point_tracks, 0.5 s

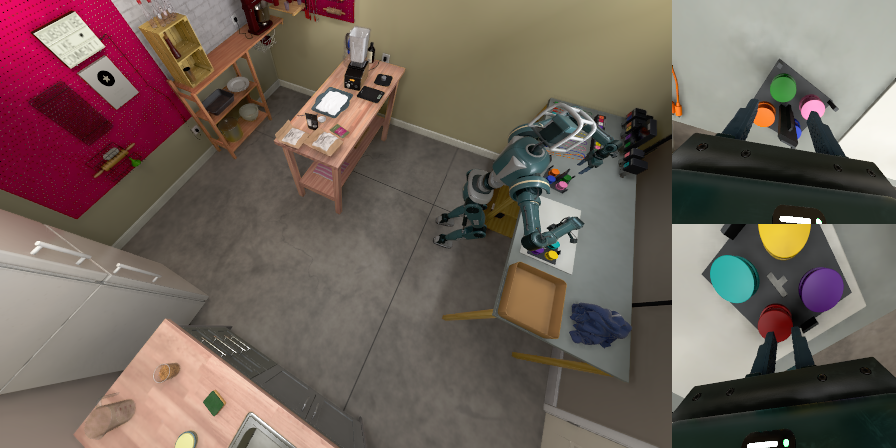R 1332 82 1433, 4 41 91, -81 55 -21, 22. L 1716 -391 1571, 3 42 90, -31 86 -39, 69. Base. Camera 1476, -4 -42 -91
0: (559.4, 228.5, 1.324)
1: (545.1, 234.0, 1.438)
2: (541.1, 237.7, 1.429)
10: (597.3, 155.3, 1.462)
11: (580.5, 172.2, 1.553)
12: (579.0, 162.5, 1.588)
base: (0.000, 0.000, 0.000)

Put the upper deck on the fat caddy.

0: (556.5, 229.5, 1.324)
1: (543.4, 235.9, 1.434)
2: (537.5, 237.6, 1.431)
10: (597.3, 155.3, 1.462)
11: (580.5, 172.2, 1.553)
12: (579.0, 162.4, 1.588)
